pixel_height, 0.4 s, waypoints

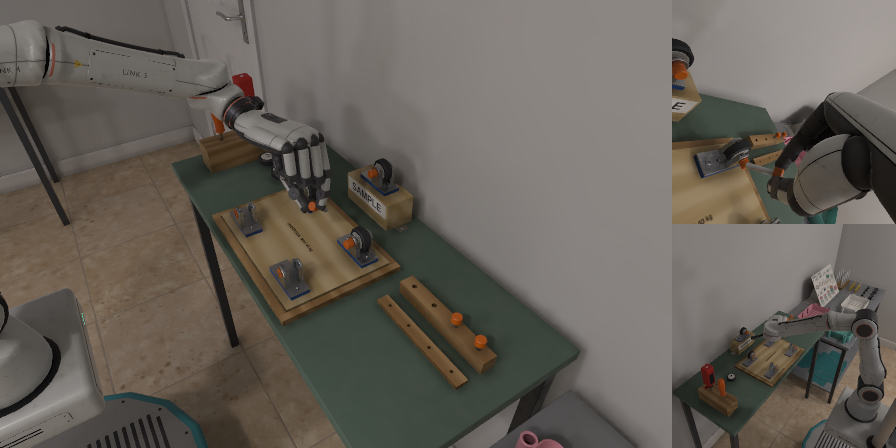R -63 516 717, 23 89 -39, 87 -37 -32, 1, tips 21 52 176, 22 84 178, 9 64 90, -15 60 80, -31 59 72. Base. Camera 665, -2 62 78, 100 3 0

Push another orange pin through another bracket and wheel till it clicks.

R282195116543529481499t503530488i505471488m500500500r500500500l501499501 B500500500
